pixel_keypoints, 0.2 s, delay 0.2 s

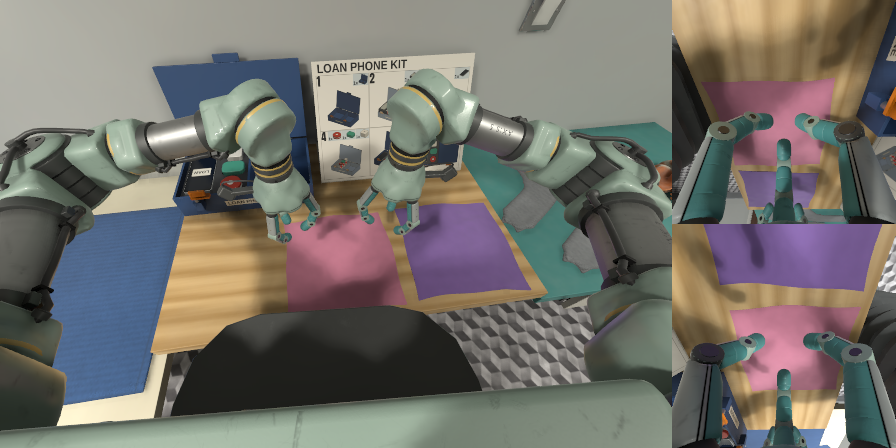R 105 -14 548, -5 60 80, -39 72 -57, 51, tips 0 -33 147, 29 17 147, -29 17 146. L -88 5 534, 5 59 80, -60 -63 50, 29, tips 0 23 146, 20 -11 146, -20 -11 146. Base. Head -4 53. Camera 547, 0 -60 -80

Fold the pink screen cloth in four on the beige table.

R558450575549496548542519577t500510500i491495500m508496500 L446466576452509564464534561t500500500i500500500m500500500 B500500500 E499500
